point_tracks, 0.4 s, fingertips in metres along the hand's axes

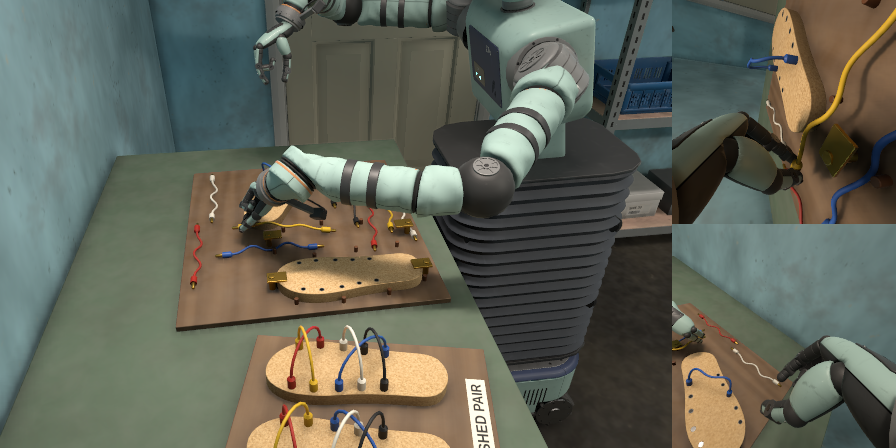R -128 -304 1179, 13 97 20, -95 18 -26, 16, tips 12 20 104, 13 59 105, 6 37 63. L -171 -2 1049, -54 74 39, 25 59 -76, 1, tips 11 -28 105, 17 -45 106, 6 -37 53. Base. Camera 632, 0 -83 -56
0: (265.2, 17.1, 1.155)
1: (282.2, 76.3, 1.184)
2: (265.5, 78.2, 1.174)
3 thumb: (0.012, 0.020, 0.104)
4 index: (0.013, 0.059, 0.105)
5 middle: (0.006, 0.037, 0.063)
10: (275.2, 171.6, 1.001)
11: (243.5, 225.2, 1.041)
12: (242.0, 218.5, 1.057)
13 thumb: (0.011, -0.028, 0.105)
14 index: (0.017, -0.045, 0.106)
15 middle: (0.006, -0.037, 0.053)
base: (0.000, 0.000, 0.000)

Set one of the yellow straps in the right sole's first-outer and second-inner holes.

0: (265.0, 17.3, 1.155)
1: (282.1, 76.4, 1.184)
2: (265.4, 78.3, 1.174)
3 thumb: (0.013, 0.020, 0.104)
10: (275.7, 144.2, 0.984)
11: (254.6, 205.7, 1.022)
12: (250.4, 200.1, 1.036)
13 thumb: (0.016, -0.040, 0.101)
14 index: (0.016, -0.033, 0.102)
15 middle: (0.005, -0.038, 0.052)
